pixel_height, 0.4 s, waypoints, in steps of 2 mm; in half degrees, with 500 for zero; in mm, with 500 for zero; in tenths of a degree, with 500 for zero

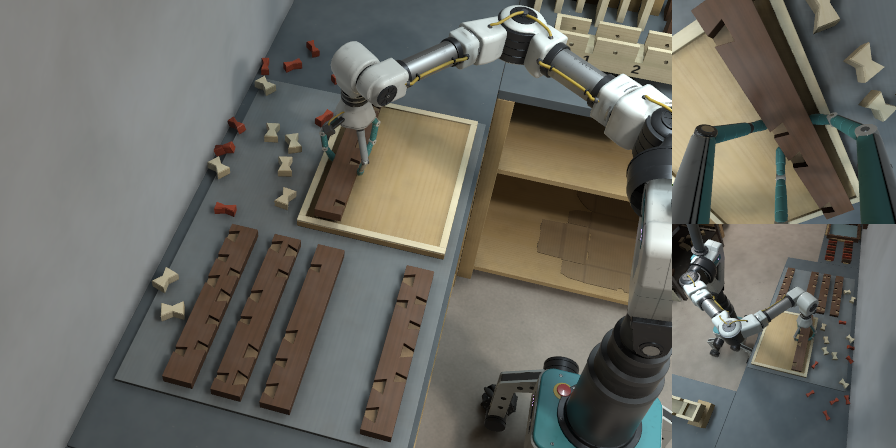R 76 1409 1330, 4 100 7, -29 -5 96, 58, tips 0 -32 198, 42 25 200, -25 8 197. Base. Camera 2259, 2 78 63, 100 -2 0

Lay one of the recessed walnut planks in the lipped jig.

R354160423500500500486t500507499i479484496m511502498 B500500500
